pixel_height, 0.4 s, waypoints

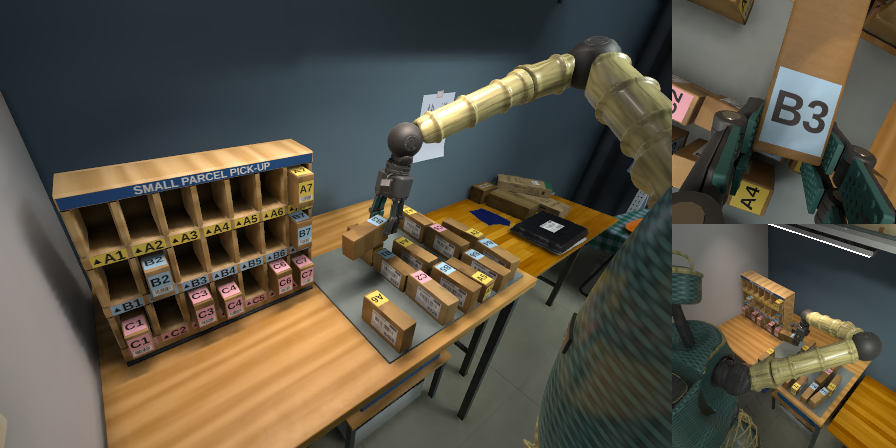R 151 460 777, -14 98 -14, -69 0 72, 42. Base. Camera 649, 2 51 86, 100 -4 0

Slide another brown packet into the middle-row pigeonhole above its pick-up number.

R363247183495551510496 B500500500
